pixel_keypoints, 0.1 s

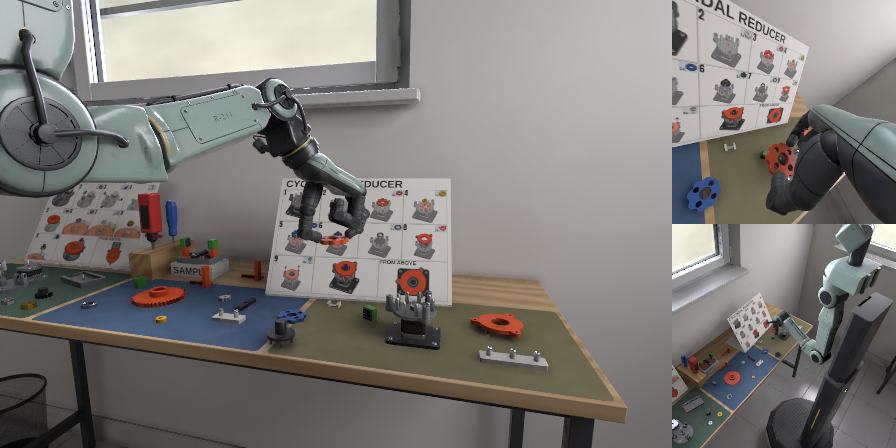R -4 31 718, 0 99 17, 90 -7 43, 30, tips 21 23 131, 22 89 131, 8 54 76, -14 51 67. Base. Camera 1096, -1 -99 -17

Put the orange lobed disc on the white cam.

R525428472517530476533527468t500505499i501495499m500499500r500501500 B500500500
